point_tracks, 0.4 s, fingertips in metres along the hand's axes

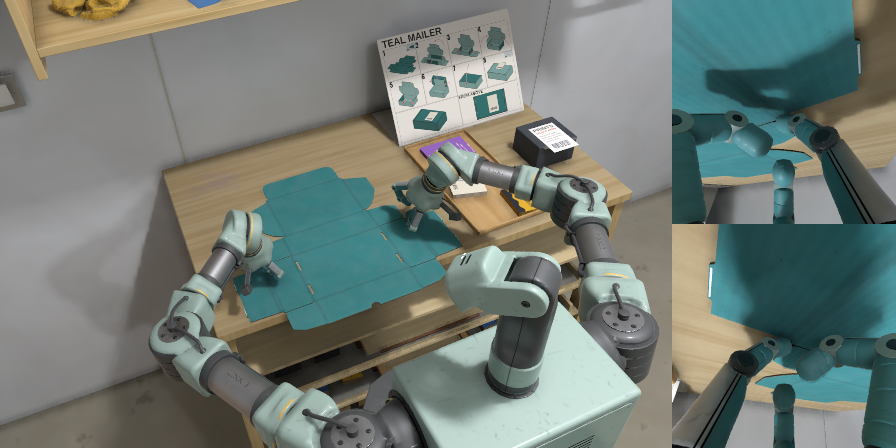R 183 -27 1547, -26 44 86, -91 17 -37, 10, tips 0 0 147, 17 10 108, -16 9 108. L -181 94 1447, 3 34 94, -89 43 -13, 10, tips 0 0 147, 17 -10 109, -16 -10 108. Base. Camera 1061, -5 -73 -68
0: (426.9, 188.9, 1.444)
1: (413.4, 211.3, 1.552)
2: (403.0, 213.3, 1.541)
3 thumb: (0.000, 0.000, 0.147)
4 index: (0.017, 0.010, 0.108)
5 middle: (-0.016, 0.009, 0.108)
10: (249.7, 247.8, 1.334)
11: (251.8, 265.8, 1.445)
12: (263.4, 260.3, 1.449)
13 thumb: (0.000, 0.000, 0.147)
14 index: (0.017, -0.010, 0.109)
15 middle: (-0.016, -0.010, 0.108)
base: (0.000, 0.000, 0.000)

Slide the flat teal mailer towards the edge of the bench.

0: (433.8, 197.0, 1.424)
1: (421.9, 222.5, 1.529)
2: (410.2, 224.8, 1.517)
3 thumb: (0.000, -0.005, 0.150)
4 index: (0.016, 0.010, 0.109)
10: (253.8, 257.5, 1.313)
11: (256.4, 279.7, 1.420)
12: (269.6, 273.3, 1.424)
13 thumb: (0.000, 0.005, 0.149)
